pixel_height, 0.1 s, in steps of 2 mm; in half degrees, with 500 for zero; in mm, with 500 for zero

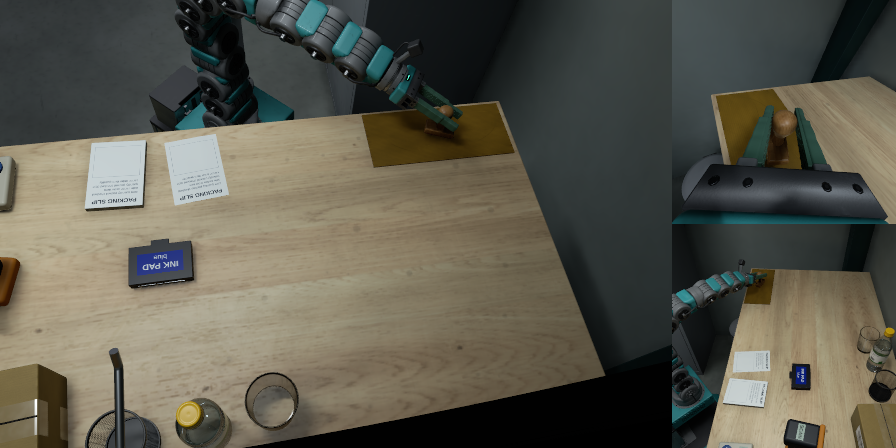R 302 845 679, 87 33 -38, -35 -13 -93, 30. Camera 1808, 6 89 45, 100 -7 0

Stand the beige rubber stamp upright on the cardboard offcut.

R452119481500500500470
